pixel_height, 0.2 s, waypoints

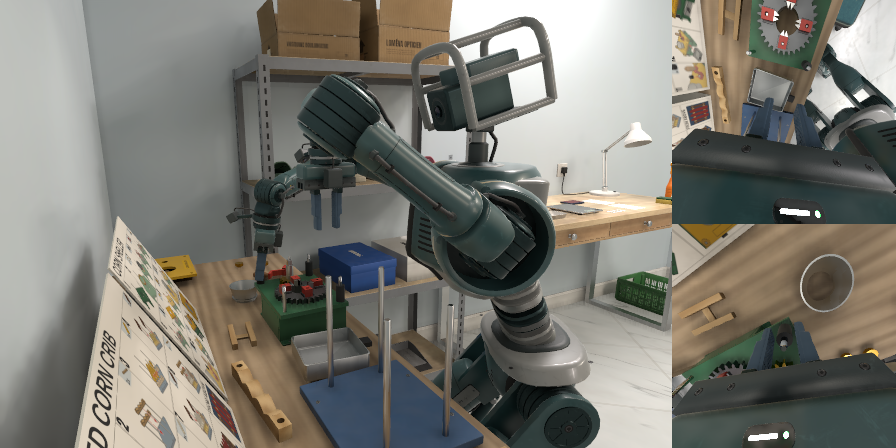R -200 357 1038, -18 98 -2, -16 -1 99, 30. L -22 191 861, -1 100 0, 91 1 42, 30. Base. Camera 455, 0 22 98, 100 2 0

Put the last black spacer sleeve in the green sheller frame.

R258269106499501499500 L326222263500500501500 B500500500
